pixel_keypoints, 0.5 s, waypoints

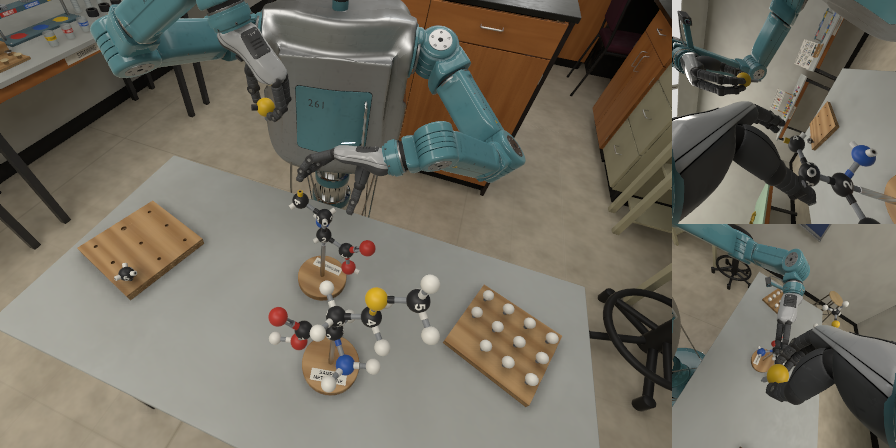R -129 -219 637, -18 45 87, 75 63 -17, 28, tips 16 25 125, 24 68 125, 6 68 126. L -17 -64 690, -55 70 46, 81 58 9, 96, tips 15 12 123, 24 -105 124, 6 -105 126. Base. Camera 779, 5 -64 -77

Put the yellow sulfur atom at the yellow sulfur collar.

R481217442468308449474328436t500508498i500496500m500496499 L557383530529472524490414484t499500500i500500500m500500500 B500500500
